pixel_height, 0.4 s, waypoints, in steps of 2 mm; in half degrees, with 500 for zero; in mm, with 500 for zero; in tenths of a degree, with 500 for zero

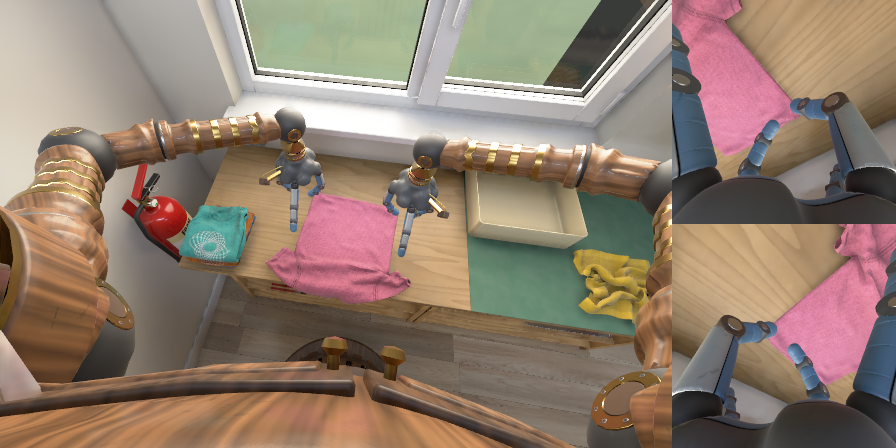R 212 815 473, -2 100 -1, -98 -2 18, 30, tips 0 -27 178, 146 0 157, 0 22 178, -145 0 158. L -107 814 552, 3 100 -1, -99 3 14, 30, tips 0 26 178, 144 0 159, 0 -24 178, -145 -1 158. Base. Camera 1781, 0 88 47, 100 0 0

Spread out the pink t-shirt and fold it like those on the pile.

R402207483501503502487t500505498i498500502m500495498r501500501 L306186483500501501501t500499500i503500497m500499501r499500499 B500500500
